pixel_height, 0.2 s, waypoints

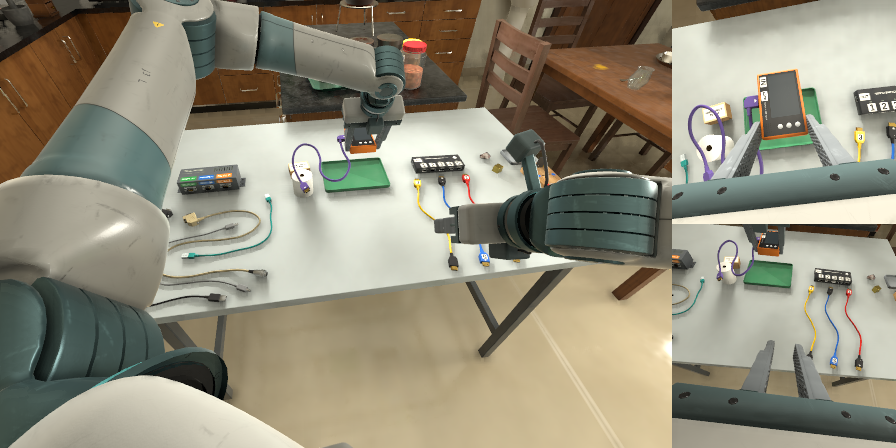R 197 385 360, -12 74 66, 99 6 11, 31. L 70 447 712, -7 87 48, 99 1 14, 70. Camera 580, 0 73 69, 100 0 0

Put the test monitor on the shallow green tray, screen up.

R451224196500500500501 L364160079501500500490
